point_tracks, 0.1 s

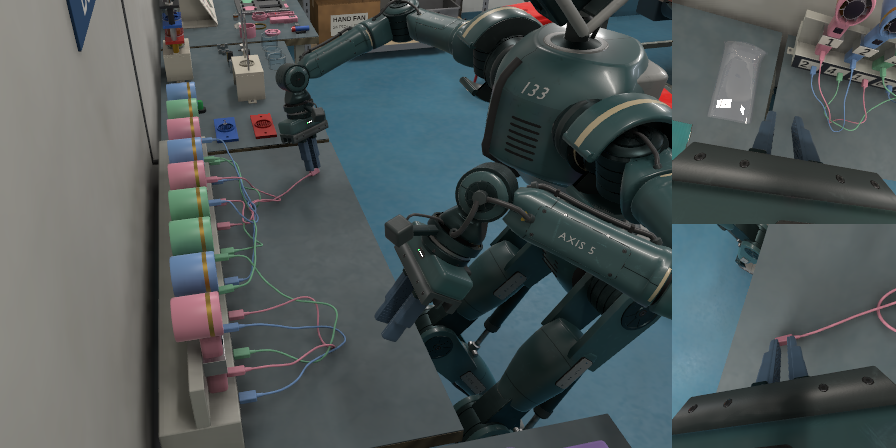R -56 -141 1542, 20 89 40, -68 42 -59, 11. L 67 124 821, -50 77 40, -21 -56 80, 23. Base. Camera 791, -1 -82 -57
0: (300.1, 114.7, 1.494)
1: (316.1, 161.0, 1.551)
2: (306.8, 165.9, 1.533)
10: (442.3, 249.5, 0.773)
11: (383.8, 309.7, 0.838)
12: (393.3, 333.1, 0.803)
base: (0.000, 0.000, 0.000)

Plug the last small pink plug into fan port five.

0: (298.3, 116.2, 1.501)
1: (314.0, 162.2, 1.559)
2: (304.8, 167.0, 1.540)
10: (441.5, 249.1, 0.773)
11: (383.1, 309.5, 0.838)
12: (392.7, 332.8, 0.804)
